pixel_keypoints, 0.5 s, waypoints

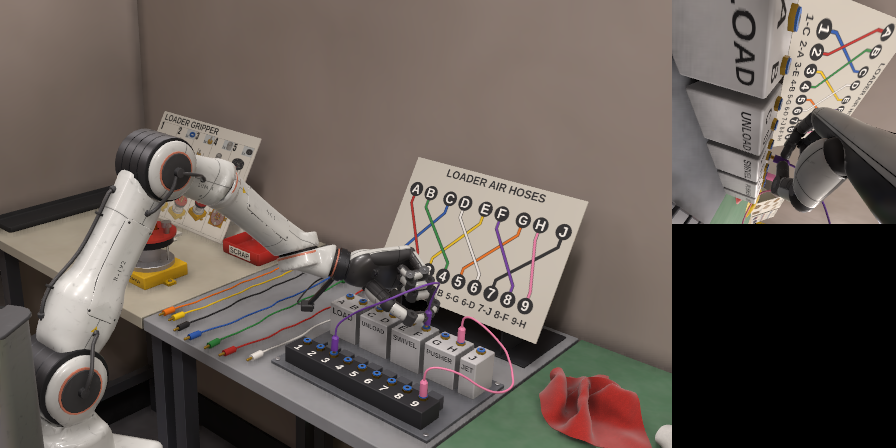R 187 181 1665, 70 59 -40, 65 -31 69, 0, tips 26 53 154, 27 79 156, 9 64 89, -14 61 79, -31 59 72. Base. Camera 890, 2 -93 -36

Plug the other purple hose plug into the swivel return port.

R547584501589644503595637502t505523487i503478486m500500500r500500500l501500500
